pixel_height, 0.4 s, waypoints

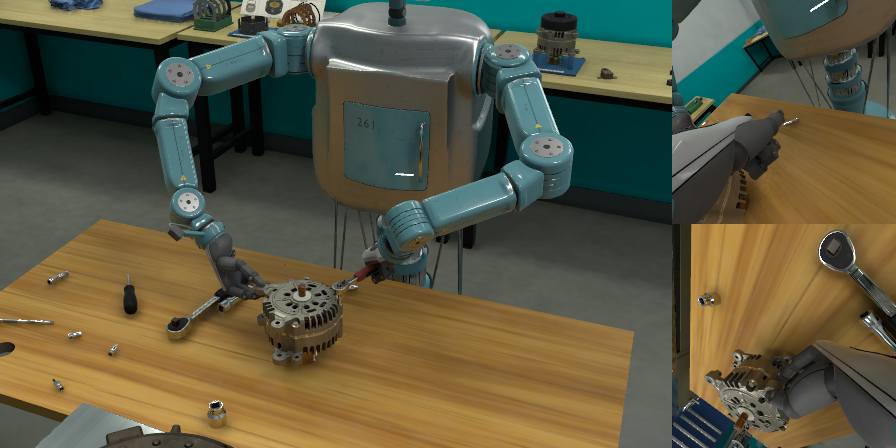R -149 831 1258, 83 0 -55, -1 100 0, 1, tips 23 36 124, 23 55 125, 4 48 121. L 90 860 1280, 15 99 3, 66 -7 -75, 0, tips 54 -100 78, 24 -43 56, 5 -40 53. Base. Camera 958, -1 48 87, 100 1 0

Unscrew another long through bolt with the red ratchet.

R263286127500499499499t503530485i496480491m500500499 L347281094501418501500t500500500i500496499m499494499 B500500500
